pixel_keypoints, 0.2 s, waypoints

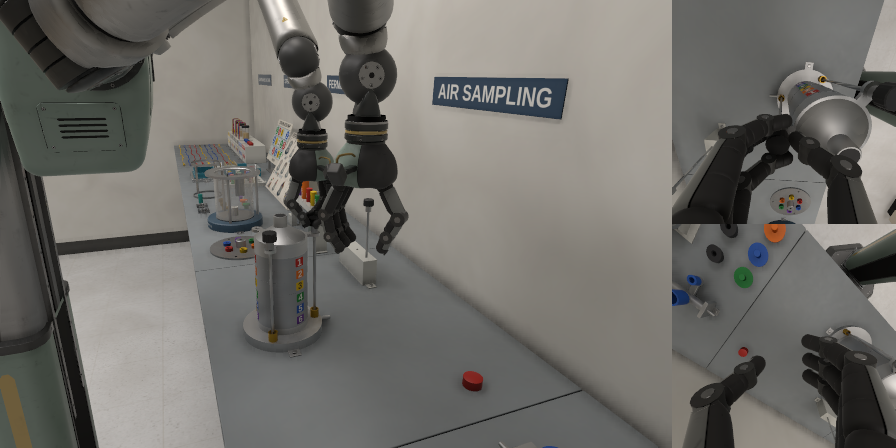R 41 24 653, -1 95 32, -91 -14 39, 42, tips 0 -31 145, 23 29 147, 0 29 147, -23 28 146. L -49 -9 896, -2 95 32, -93 10 -35, 22, tips 0 14 144, 23 -1 142, 0 -26 149, -23 5 139. Base. Camera 527, 2 -95 -32

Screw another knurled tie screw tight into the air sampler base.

R528404500547527499506518501t500500500i500500500m500500500r500500500 L475405500465493499487490501t500501499i500498500m500500500r500498501 B500500500
